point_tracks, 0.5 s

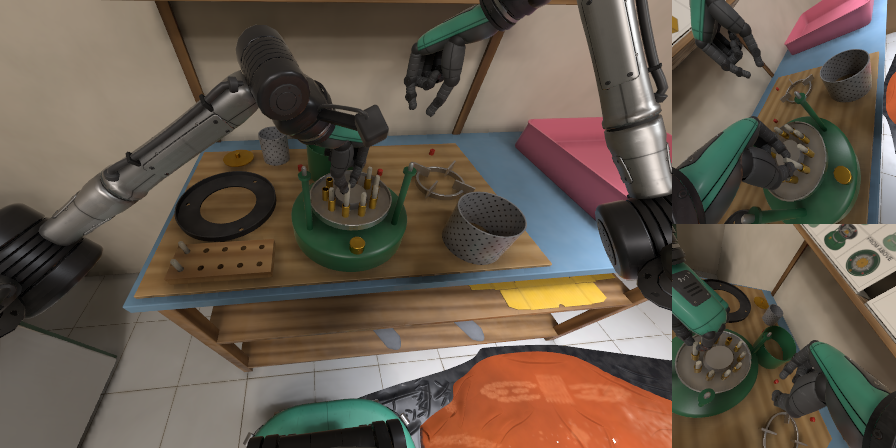R 150 -207 412, -2 66 75, -71 -54 46, 9, tips 15 30 124, 15 64 126, 7 44 74, -10 40 66, -22 39 59. L 22 -70 416, 1 64 77, -63 60 -49, 0, tips 15 -36 124, 16 -56 125, 6 -45 63, -10 -42 56, -22 -42 51. Base. Head -6 40. Camera 447, 2 -66 -75
0: (447.5, 11.7, 0.322)
1: (429.2, 106.3, 0.405)
2: (414.3, 101.0, 0.419)
3: (0.015, 0.030, 0.124)
4: (0.015, 0.064, 0.126)
5: (0.007, 0.044, 0.074)
6: (-0.010, 0.040, 0.066)
7: (-0.022, 0.039, 0.059)
10: (349.7, 115.0, 0.323)
11: (343.8, 185.8, 0.411)
12: (350.8, 179.9, 0.420)
13: (0.015, -0.036, 0.124)
14: (0.016, -0.056, 0.125)
15: (0.006, -0.045, 0.063)
16: (-0.010, -0.042, 0.056)
17: (-0.022, -0.042, 0.051)
base: (0.000, 0.000, 0.000)
head: (-0.099, 0.698)

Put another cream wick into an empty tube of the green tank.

0: (447.7, 11.6, 0.322)
1: (429.2, 106.2, 0.405)
2: (414.5, 101.0, 0.419)
3: (0.015, 0.029, 0.124)
5: (0.006, 0.043, 0.074)
7: (-0.021, 0.039, 0.060)
10: (348.7, 131.2, 0.341)
11: (343.6, 195.8, 0.428)
12: (350.3, 189.7, 0.438)
13: (0.016, -0.044, 0.122)
14: (0.017, -0.049, 0.123)
head: (-0.101, 0.697)
